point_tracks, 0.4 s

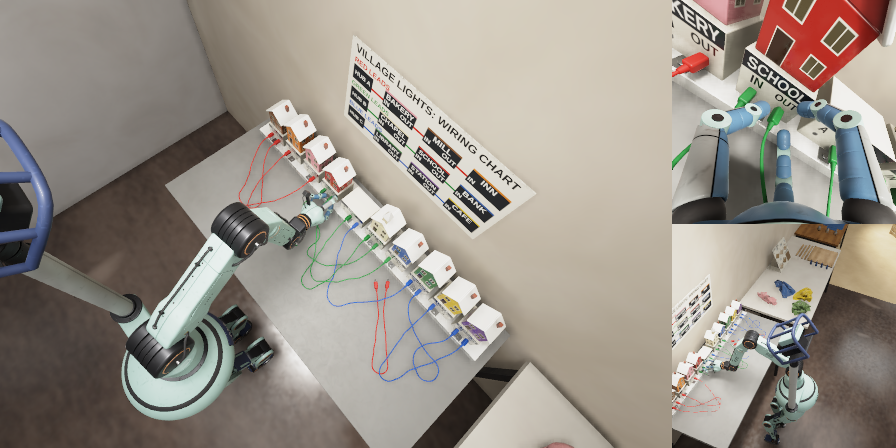R -25 -91 1293, 56 -52 65, 78 59 -20, 36, tips 0 -27 147, 22 13 147, -23 13 146. Base. Camera 1247, 5 -35 -93
0: (309.4, 215.0, 1.215)
1: (322.8, 195.1, 1.298)
2: (334.2, 203.6, 1.287)
3: (0.000, -0.027, 0.147)
4: (0.022, 0.013, 0.147)
5: (-0.023, 0.013, 0.146)
base: (0.000, 0.000, 0.000)

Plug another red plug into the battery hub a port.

0: (316.8, 228.4, 1.170)
1: (327.2, 206.8, 1.258)
2: (339.6, 213.9, 1.247)
3: (0.000, -0.025, 0.147)
4: (0.022, 0.012, 0.147)
5: (-0.023, 0.013, 0.147)
